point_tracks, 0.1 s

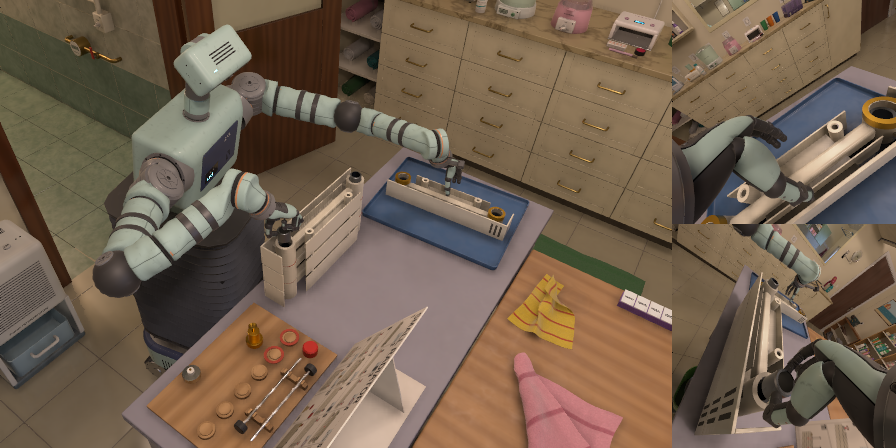R -120 23 1293, -3 72 69, 91 -26 31, 17, tips 14 18 91, 14 57 92, 5 38 53. L 345 -112 1632, 13 85 51, -50 50 -70, 66, tips 13 0 104, 18 -79 106, 3 -79 105. Base. Camera 1968, 4 -72 -69
0: (282.0, 194.2, 1.210)
1: (276.3, 235.0, 1.287)
2: (291.0, 230.9, 1.298)
3: (0.014, 0.018, 0.091)
4: (0.014, 0.057, 0.092)
5: (0.005, 0.038, 0.053)
10: (450.5, 147.9, 1.571)
11: (446.3, 191.9, 1.602)
12: (456.6, 178.6, 1.662)
13: (0.013, 0.000, 0.104)
14: (0.018, -0.079, 0.106)
15: (0.003, -0.079, 0.105)
base: (0.000, 0.000, 0.000)

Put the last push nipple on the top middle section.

0: (283.1, 195.5, 1.211)
1: (280.4, 235.4, 1.290)
2: (288.9, 233.0, 1.297)
3: (0.013, 0.023, 0.089)
4: (0.015, 0.050, 0.089)
5: (0.005, 0.037, 0.054)
10: (450.7, 148.0, 1.571)
11: (446.4, 192.0, 1.602)
12: (456.8, 178.7, 1.663)
